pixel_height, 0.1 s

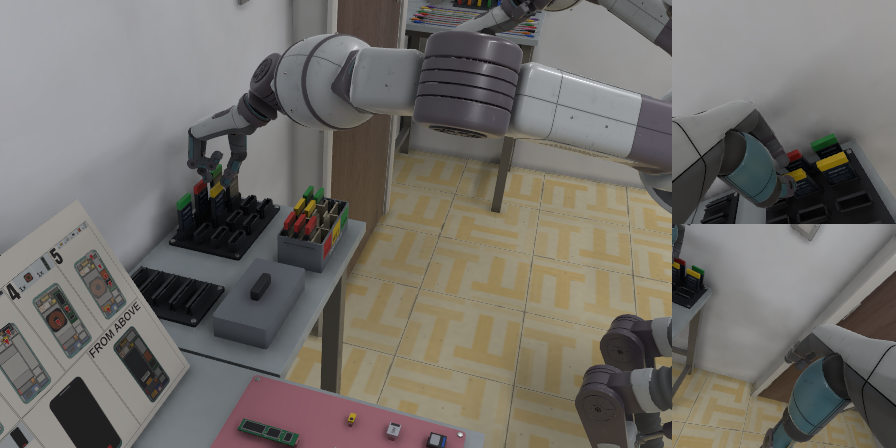R 298 498 1384, 0 100 0, -83 0 55, 119, tips 21 -14 152, 30 130 154, 6 130 155. L -211 627 1162, -10 100 2, 98 10 -17, 5, tips 21 -39 153, 24 -76 155, 9 -54 93. Base. Camera 738, 2 53 85, 100 -4 0

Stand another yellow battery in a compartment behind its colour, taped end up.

R466081240 L215180100500500500499t500499500i500500500m500500500 B500500500
